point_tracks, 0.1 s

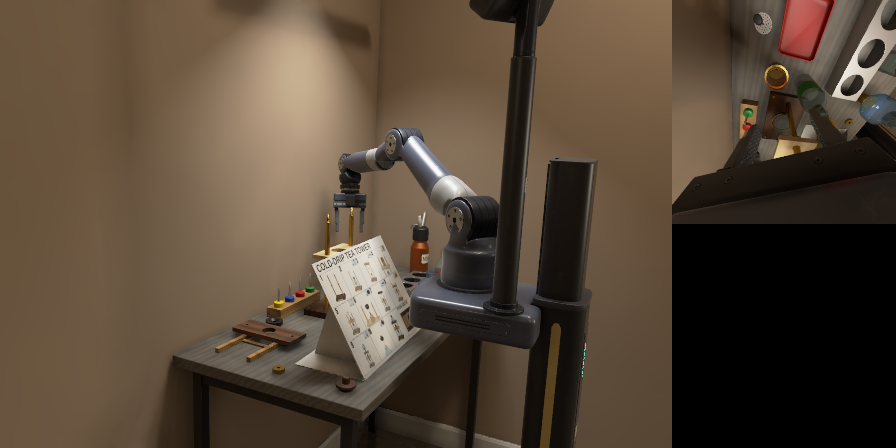R 46 16 2013, -2 100 -4, 100 2 3, 71. Base. Camera 614, 3 -98 -18
0: (348.9, 193.0, 2.018)
1: (335.2, 227.5, 2.012)
2: (361.5, 228.0, 2.014)
base: (0.000, 0.000, 0.000)

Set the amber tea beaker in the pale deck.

0: (347.5, 209.1, 2.039)
1: (333.9, 243.3, 2.033)
2: (359.9, 243.8, 2.036)
